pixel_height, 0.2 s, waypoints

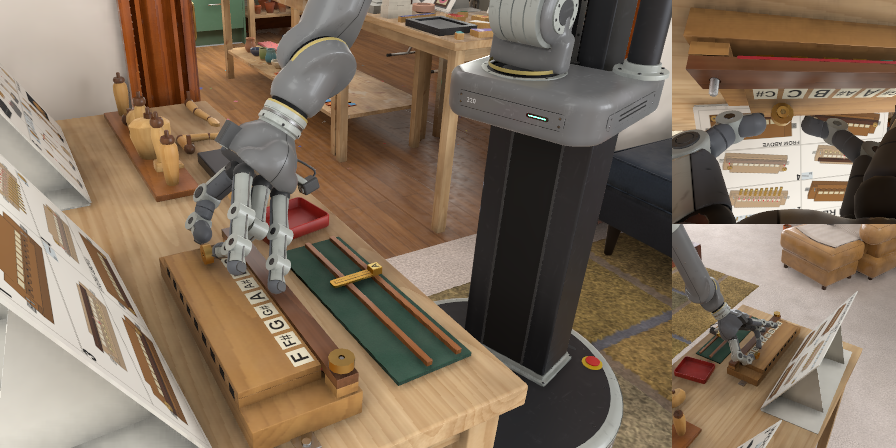R -157 403 675, -49 76 -44, 56 -12 -82, 38, tips 0 -32 158, 30 124 157, 0 30 160, -30 125 157. Camera 476, 1 48 88, 100 -1 0

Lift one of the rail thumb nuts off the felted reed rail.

R207238085504500493499t500500500i500501499m500501500r500500500
